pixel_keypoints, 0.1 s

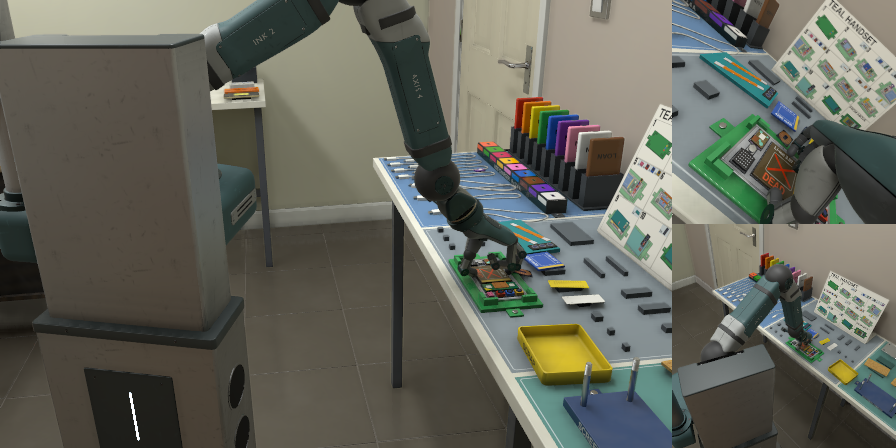R 284 96 1212, 2 90 43, 99 -7 10, 33, tips 16 14 109, 15 81 110, 7 43 74. Base. Camera 573, -3 -92 -38

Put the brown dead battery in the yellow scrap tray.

R658488500643577500663574499t501517498i503480495m500500497 B500500500
